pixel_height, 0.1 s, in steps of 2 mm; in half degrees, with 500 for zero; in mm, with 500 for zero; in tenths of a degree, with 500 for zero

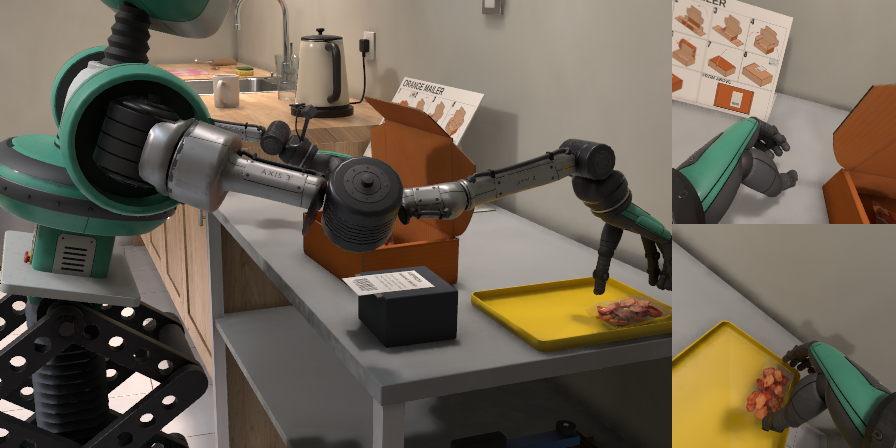R 434 416 1196, 0 100 -1, 94 0 34, 86, tips 15 -4 125, 21 97 126, 4 98 125, -13 98 122, -27 94 107. L 60 403 1704, 53 64 -55, -72 1 -69, 30, tips 15 -25 124, 21 -69 125, 4 -69 125, -12 -70 121, -27 -72 109. Base. Camera 1249, 0 26 96, 100 0 0

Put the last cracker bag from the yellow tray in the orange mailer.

R627300402500500500498t500502500i500498500m500497500r500498500l500498500 L365194423500500500499t500500500m500500500r500500500l500500500
